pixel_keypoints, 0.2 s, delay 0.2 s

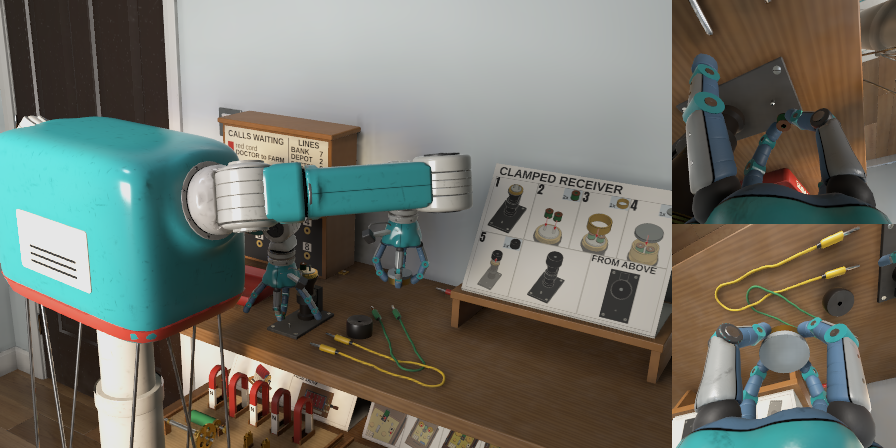R 132 109 1638, -2 95 33, 16 -32 93, 43, tips 0 -28 123, 28 0 123, 0 28 122, -28 0 123. L -122 201 1785, -2 95 32, -20 31 -93, 9, tips 0 11 123, 84 0 118, 0 -11 122, -81 0 119. Base. Camera 800, 1 -95 -32

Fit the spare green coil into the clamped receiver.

R565496500561584504564571496t500511496i484496494m500485495r516496494 L433522476431601479435595474t500489494i494500503m500515492r504500502 B500500500
